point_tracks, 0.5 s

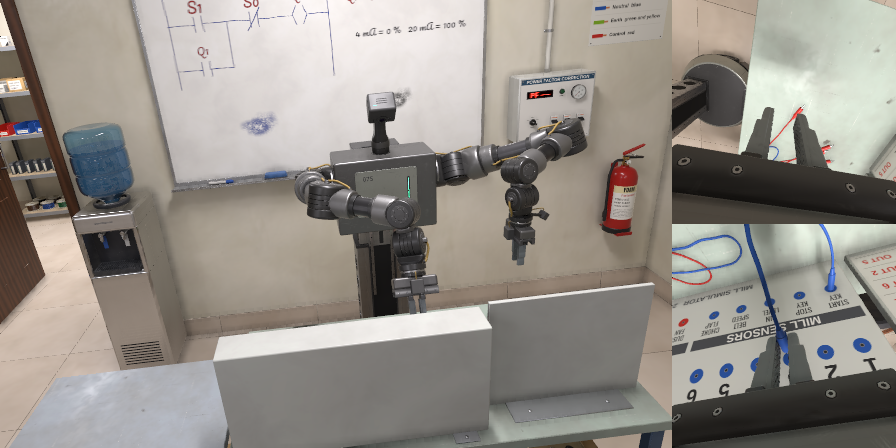R 211 253 1232, 11 99 -12, 99 -11 3, 11. L 573 110 1536, 9 92 39, 9 38 -92, 24. Base. Camera 960, -9 -92 -39
0: (412.6, 275.8, 1.247)
1: (412.7, 324.0, 1.232)
2: (424.8, 322.6, 1.233)
10: (519.2, 222.9, 1.489)
11: (520.1, 261.1, 1.515)
12: (514.0, 254.7, 1.556)
base: (0.000, 0.000, 0.000)

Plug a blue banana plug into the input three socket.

0: (412.5, 275.7, 1.247)
1: (414.8, 323.7, 1.232)
2: (422.6, 322.8, 1.233)
10: (519.1, 222.8, 1.489)
11: (520.0, 261.0, 1.515)
12: (513.9, 254.6, 1.556)
